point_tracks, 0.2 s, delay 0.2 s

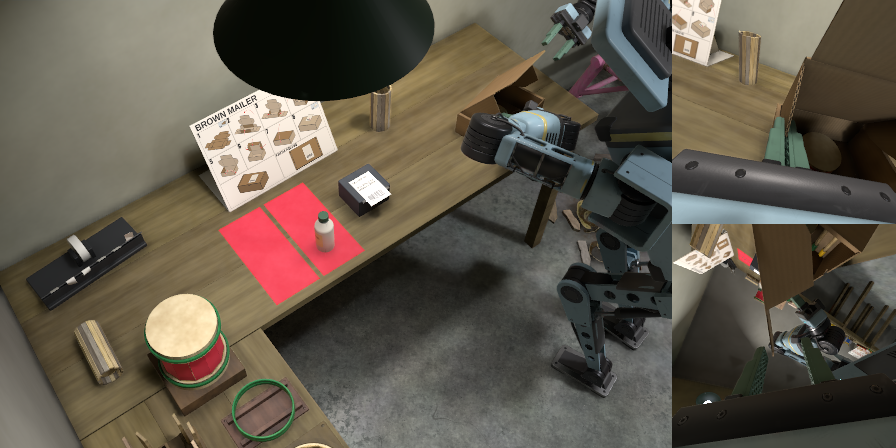R 591 -479 1952, -63 73 -27, 66 69 30, 44. L 433 -291 1950, -71 -31 63, 65 -63 43, 2. Base. Camera 1531, -3 -59 -81
0: (575.1, 19.2, 1.984)
1: (544.8, 38.8, 1.942)
2: (558.1, 56.6, 1.961)
10: (532.6, 126.2, 1.874)
11: (495.8, 114.2, 1.954)
12: (491.3, 118.8, 1.945)
base: (0.000, 0.000, 0.000)

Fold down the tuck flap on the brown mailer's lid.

0: (566.7, 26.6, 1.986)
1: (538.4, 41.8, 1.931)
2: (549.6, 56.6, 1.938)
10: (532.5, 126.2, 1.874)
11: (495.9, 114.0, 1.955)
12: (491.1, 119.0, 1.945)
